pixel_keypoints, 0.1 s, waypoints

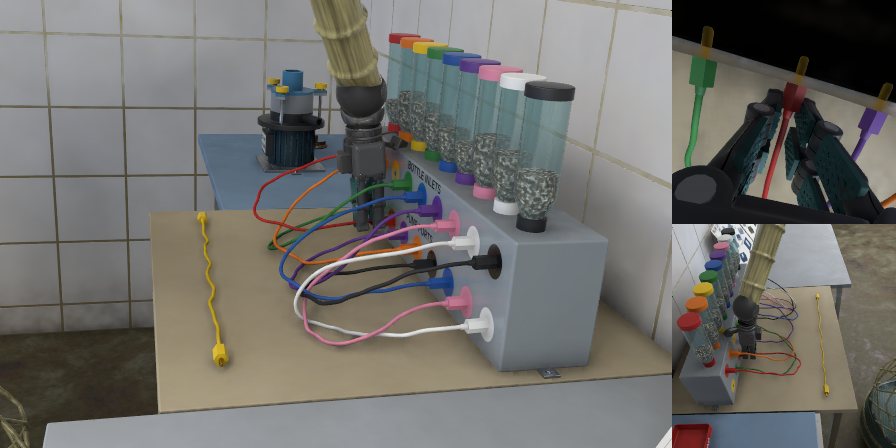R 59 -11 1455, 7 94 35, 22 33 -92, 15. Base. Camera 503, 5 -95 -32

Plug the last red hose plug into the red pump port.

R528396500529483505537496495 B500500500
